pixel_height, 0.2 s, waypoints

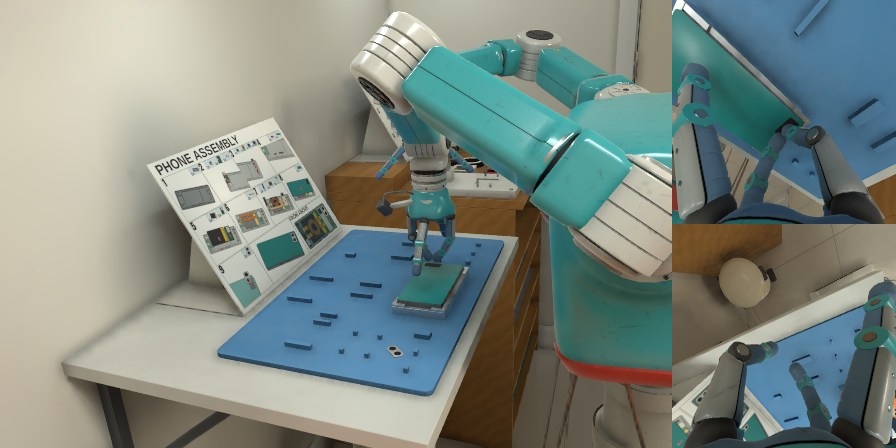R 159 354 1245, 1 100 0, -9 0 -100, 22, tips 0 -18 123, 96 0 108, 0 18 123, -96 0 109. L 135 426 993, 0 100 0, -91 0 42, 0, tips 0 6 123, 91 0 113, 0 -6 123, -90 0 114. Base. Camera 480, -3 33 94, 100 9 0

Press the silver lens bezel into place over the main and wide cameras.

R423177126t500500500i500500500m500499500r500500500 L427254066500510500521t500510500i505500496m500489500r495500496 B500500500
